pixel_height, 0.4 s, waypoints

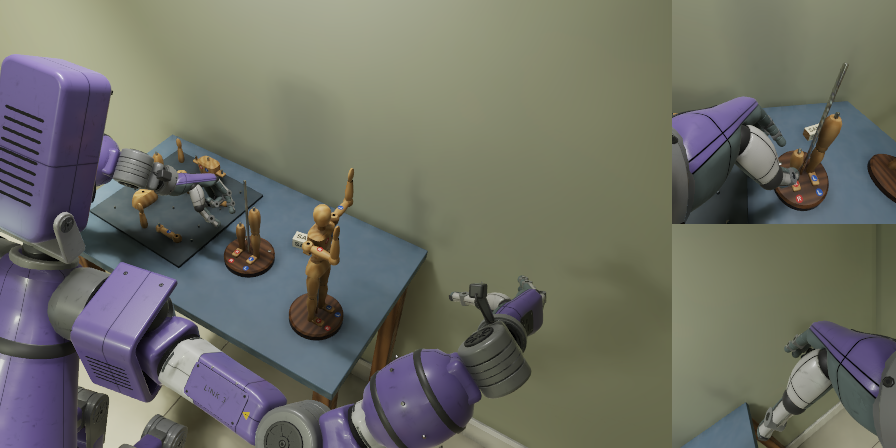R 288 735 589, -22 57 79, 96 0 27, 96, tips 15 -12 123, 21 106 124, 4 106 125, -13 107 122. L -196 966 962, 54 77 -34, -53 0 -85, 22, tips 15 -22 124, 14 -73 125, 6 -44 74, -10 -40 66. Base. Camera 1094, 4 71 70, 100 -6 0

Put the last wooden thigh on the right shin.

R490290359i500500500r500500500 L187180128501494503501t500499500i501500500m500500500r500500500 B500500500
